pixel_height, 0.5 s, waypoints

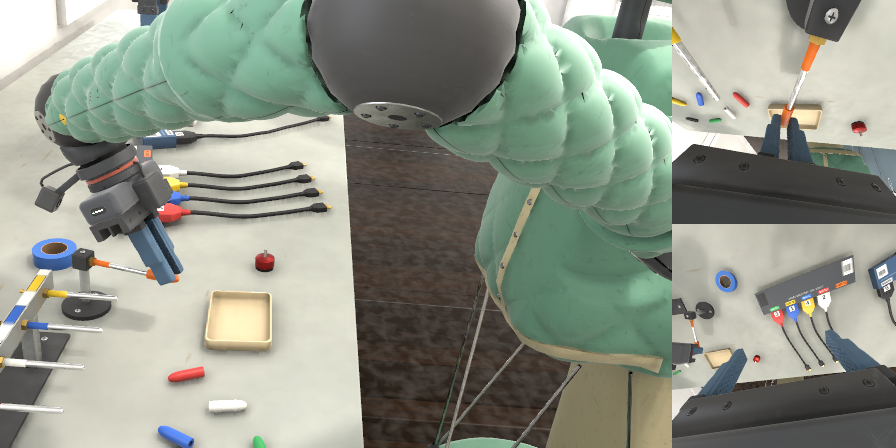R -235 263 1021, 0 100 0, -11 0 99, 110. L -156 450 727, 49 87 -11, 22 0 97, 11. Camera 532, 5 45 89, 100 -10 0

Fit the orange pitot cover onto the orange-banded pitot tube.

R154048269 L147264082500500500489
